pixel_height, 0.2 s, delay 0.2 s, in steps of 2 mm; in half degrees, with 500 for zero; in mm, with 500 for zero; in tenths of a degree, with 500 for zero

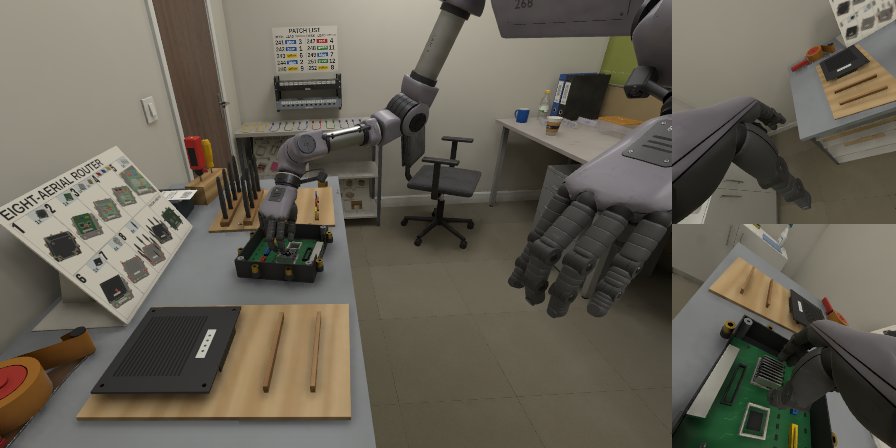R -141 446 748, -3 100 -5, -34 -6 -94, 44, tips 15 18 125, 23 76 126, 5 77 125, -11 40 66, -27 38 59. L 217 194 263, 0 100 0, 95 0 31, 96, tips 15 12 123, 26 -105 124, 5 -106 125, -16 -106 122, -40 -102 103. Base. Camera 1366, -2 47 88, 100 3 0

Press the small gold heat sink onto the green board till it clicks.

R280220473500563500497t500501500i500499500m500498500r500500501l500500501 L579268586t500500500i500500500m500500500l500500500 B500500500
